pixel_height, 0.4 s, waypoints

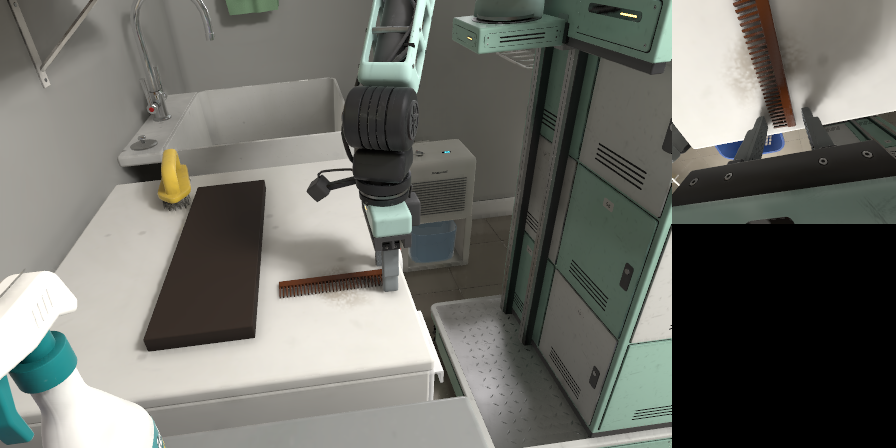R 40 403 522, 0 100 0, -10 0 100, 49. Camera 417, -4 52 85, 100 8 0

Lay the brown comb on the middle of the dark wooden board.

R385270012500500500500
